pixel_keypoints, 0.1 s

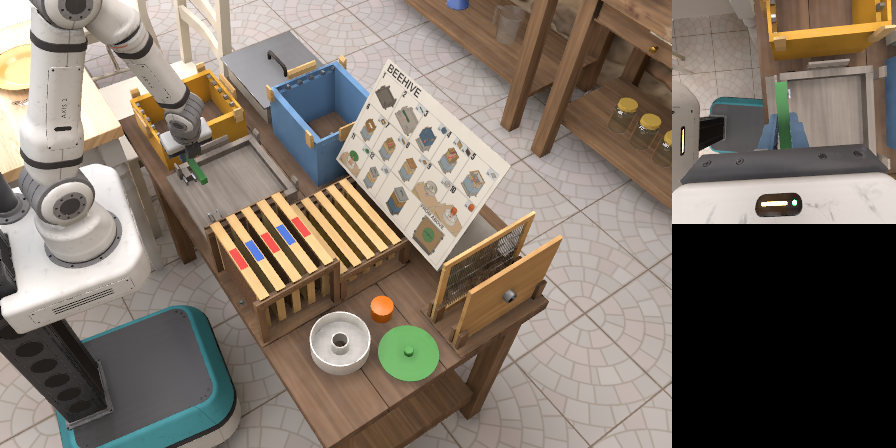R -368 -170 1527, -20 32 93, 83 -44 33, 15. Base. Camera 1288, 0 -61 -79

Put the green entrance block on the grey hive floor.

R354385527351420526360413524 B500500500
